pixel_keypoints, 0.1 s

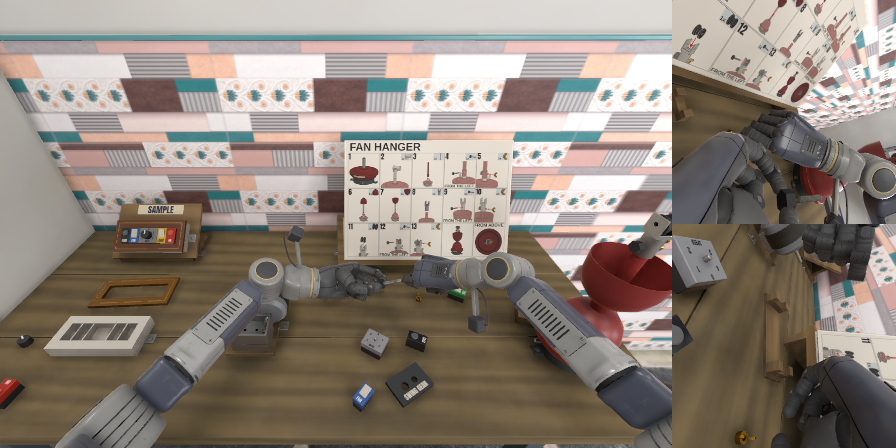R 215 159 761, 6 43 90, -95 -26 19, 7, tips 17 31 107, 18 63 108, 6 44 74, -10 40 66, -21 39 59. L 98 127 611, 88 25 -40, -45 18 -87, 5, tips 19 -33 107, 19 -60 108, 6 -45 62, -10 -43 56, -22 -42 51. Base. Head 0 36. Camera 1380, 0 -81 -59

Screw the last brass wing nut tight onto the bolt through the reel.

R595574500t500500500i500500500m500500499r500500500l500500500 L495566500547595504549591496t500484492i503516490m500500500r500501500l500500500 B500500500
